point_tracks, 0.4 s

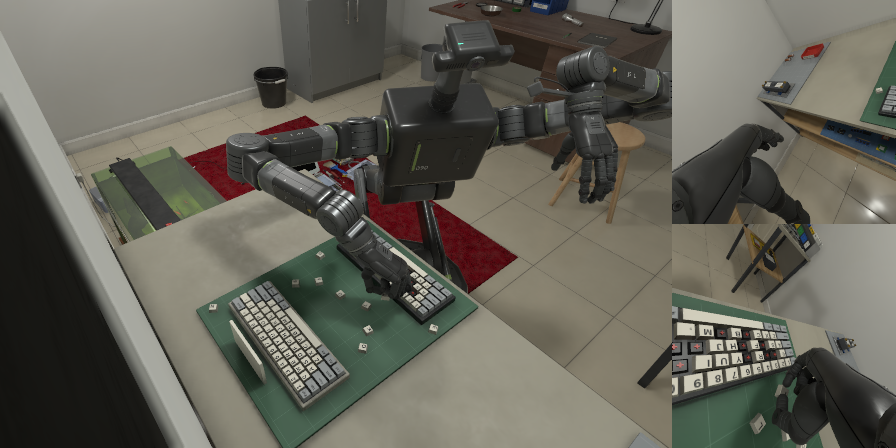R 107 157 901, -3 89 46, 98 11 -15, 4, tips 17 33 106, 18 59 108, 7 44 69, -10 41 61, -21 41 55. L 490 -90 877, 2 76 65, -13 -64 76, 96, tips 15 12 123, 21 -106 124, 4 -106 125, -13 -107 122, -28 -104 102. Base. Camera 754, -2 -76 -65
0: (390.0, 247.9, 0.846)
1: (379.3, 295.3, 0.903)
2: (390.4, 296.8, 0.899)
3: (0.017, 0.033, 0.106)
4: (0.018, 0.059, 0.108)
5: (0.007, 0.044, 0.069)
6: (-0.010, 0.041, 0.061)
7: (-0.021, 0.041, 0.055)
10: (591.5, 127.6, 0.799)
11: (555.0, 164.9, 0.920)
12: (586.0, 196.3, 0.833)
13: (0.015, 0.012, 0.123)
14: (0.021, -0.106, 0.124)
15: (0.004, -0.106, 0.125)
16: (-0.013, -0.107, 0.122)
17: (-0.028, -0.104, 0.102)
base: (0.000, 0.000, 0.000)

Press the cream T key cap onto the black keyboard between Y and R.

0: (389.8, 231.3, 0.888)
1: (389.3, 278.6, 0.942)
2: (396.8, 275.3, 0.949)
3: (0.017, 0.035, 0.105)
4: (0.018, 0.056, 0.107)
7: (-0.021, 0.040, 0.055)
10: (591.5, 127.4, 0.799)
11: (555.0, 164.8, 0.921)
12: (586.0, 196.1, 0.833)
